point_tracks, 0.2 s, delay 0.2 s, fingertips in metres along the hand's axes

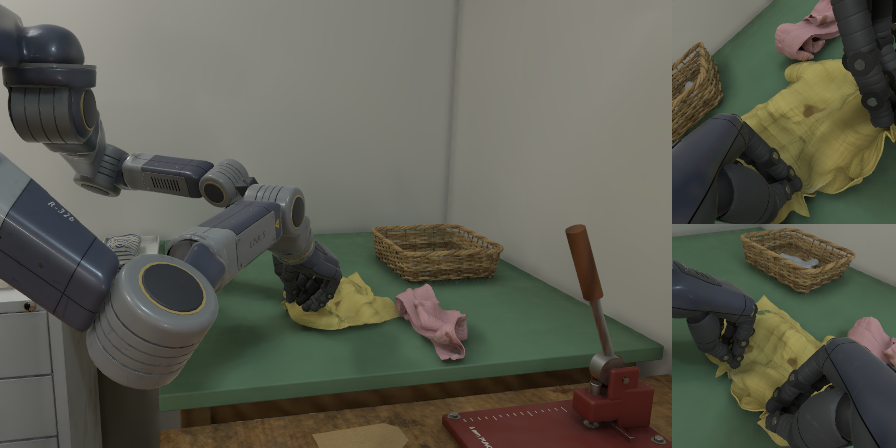R -63 114 1028, -29 78 56, 76 -17 62, 0, tips 16 38 125, 22 50 125, 5 48 126, -13 47 122, -27 49 109. L -71 127 1141, 4 98 17, -99 7 -15, 0, tips 14 -49 121, 22 -47 125, 5 -51 124, -12 -47 122, -28 -49 109. Base. Camera 385, 2 -98 -21
0: (316.3, 236.8, 0.960)
1: (291.3, 294.8, 1.021)
2: (301.2, 291.9, 1.034)
3 thumb: (0.016, 0.038, 0.125)
4 index: (0.022, 0.050, 0.125)
5 middle: (0.005, 0.048, 0.126)
6 ring: (-0.013, 0.047, 0.122)
7 little: (-0.027, 0.049, 0.109)
10: (291.9, 227.7, 1.121)
11: (289.9, 293.7, 1.140)
12: (301.0, 292.8, 1.143)
13 thumb: (0.014, -0.049, 0.121)
14 index: (0.022, -0.047, 0.125)
15 middle: (0.005, -0.051, 0.124)
16 ring: (-0.012, -0.047, 0.122)
17 little: (-0.028, -0.049, 0.109)
base: (0.000, 0.000, 0.000)

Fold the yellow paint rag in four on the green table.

0: (316.1, 236.6, 0.960)
1: (291.0, 294.7, 1.021)
2: (301.1, 291.7, 1.034)
3 thumb: (0.020, 0.078, 0.102)
4 index: (0.018, 0.028, 0.114)
5 middle: (0.005, 0.036, 0.118)
6 ring: (-0.013, 0.048, 0.122)
7 little: (-0.028, 0.049, 0.110)
10: (290.6, 226.2, 1.122)
11: (288.3, 292.2, 1.141)
12: (299.3, 291.3, 1.144)
13 thumb: (0.020, -0.077, 0.103)
14 index: (0.018, -0.027, 0.114)
15 middle: (0.005, -0.041, 0.119)
16 ring: (-0.012, -0.048, 0.122)
17 little: (-0.027, -0.050, 0.109)
